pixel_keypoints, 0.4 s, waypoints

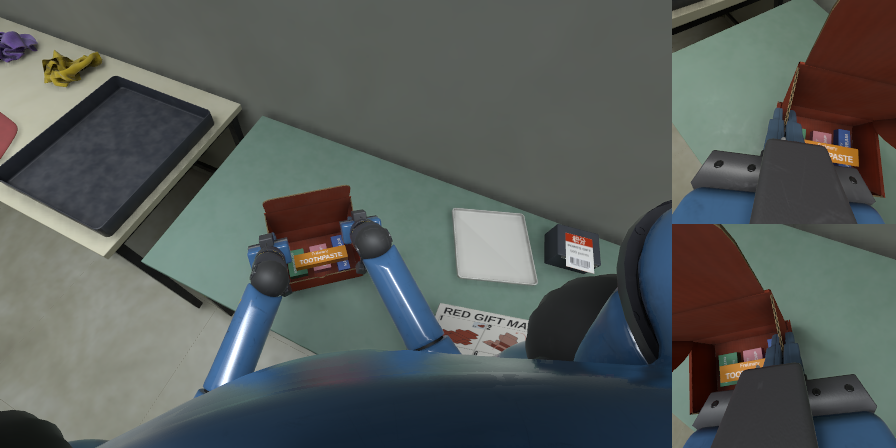R 48 -6 880, -13 -20 97, 98 -17 9, 6. L -174 42 854, -19 -31 93, 97 -22 12, 6. Base. Head -12 61. Camera 947, 0 -48 -88

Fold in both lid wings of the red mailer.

R527551529514514512521513511 L443586537441538513435542514 B500499500
